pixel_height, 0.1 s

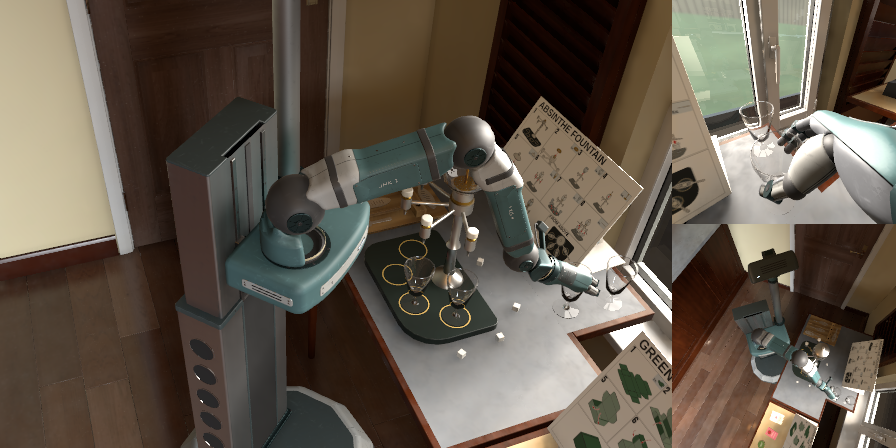R 611 1315 1262, 33 77 55, 86 0 -51, 56, tips 15 9 125, 24 81 126, 6 79 126. Base. Camera 1415, 2 67 74, 100 -4 0

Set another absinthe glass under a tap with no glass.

R574281099500500500486t501508499i499497499m500500498 B500500500
